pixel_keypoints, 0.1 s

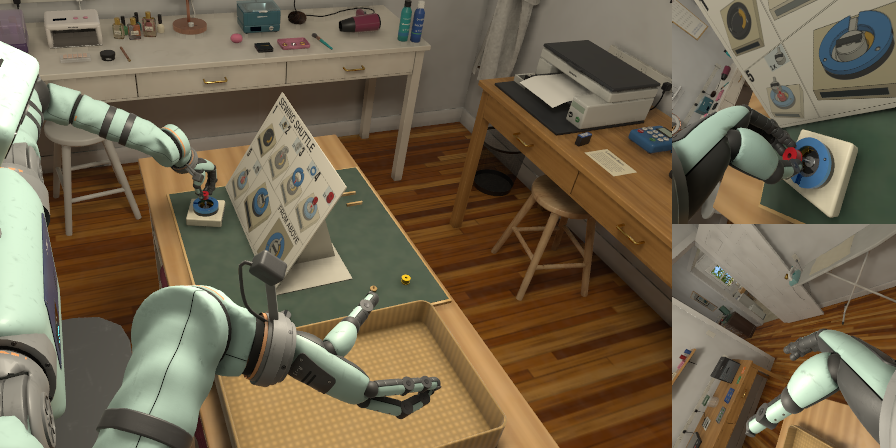R 61 115 595, 73 -26 63, 54 79 -30, 81, tips 13 -10 103, 18 89 104, 3 90 105. L -317 -76 1495, -9 78 62, -47 51 -72, 14, tips 13 -26 104, 18 -52 105, 4 -53 104. Base. Camera 979, 8 -78 -62

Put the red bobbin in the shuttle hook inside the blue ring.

R467756500 L367396504368461508372455501t501492498i499505498m500503499 B500500500
